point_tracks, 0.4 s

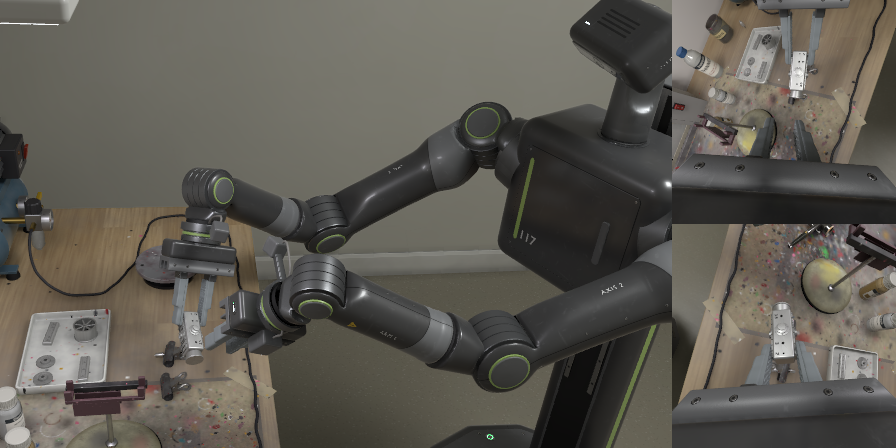R -234 150 1178, -14 99 -3, -83 -13 -54, 29. L -162 170 1052, -67 44 60, 74 25 63, 25. Camera 858, 8 -85 -51
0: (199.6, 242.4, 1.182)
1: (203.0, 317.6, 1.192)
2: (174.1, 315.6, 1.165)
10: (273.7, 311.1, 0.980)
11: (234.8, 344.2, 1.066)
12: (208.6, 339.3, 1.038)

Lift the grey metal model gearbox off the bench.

0: (217.2, 259.9, 1.112)
1: (197.5, 335.4, 1.123)
2: (186.0, 333.6, 1.111)
10: (262.1, 317.7, 0.994)
11: (224.5, 349.8, 1.080)
12: (198.4, 345.2, 1.052)
